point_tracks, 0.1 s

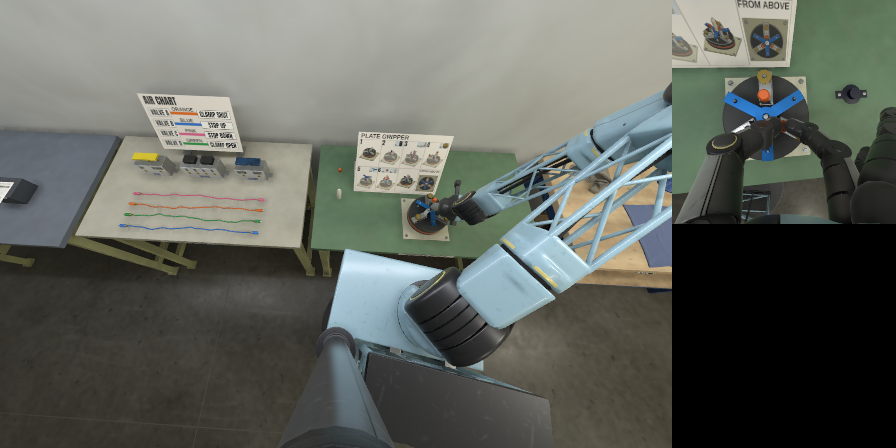R 462 -68 1006, 14 -7 99, 98 12 -13, 1, tips 0 -14 175, 30 122 159, 0 11 177, -30 119 162. Camera 1072, 0 -38 -92
0: (452.8, 207.1, 0.888)
1: (440.1, 206.8, 1.007)
2: (445.3, 207.4, 1.005)
3: (0.000, -0.014, 0.175)
4: (0.030, 0.122, 0.159)
5: (0.000, 0.011, 0.177)
6: (-0.030, 0.119, 0.162)

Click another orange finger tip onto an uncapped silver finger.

0: (452.9, 207.1, 0.887)
1: (440.3, 206.8, 1.007)
2: (445.2, 207.3, 1.005)
3: (0.000, -0.010, 0.174)
4: (0.030, 0.118, 0.163)
5: (0.000, 0.002, 0.174)
6: (-0.030, 0.121, 0.160)
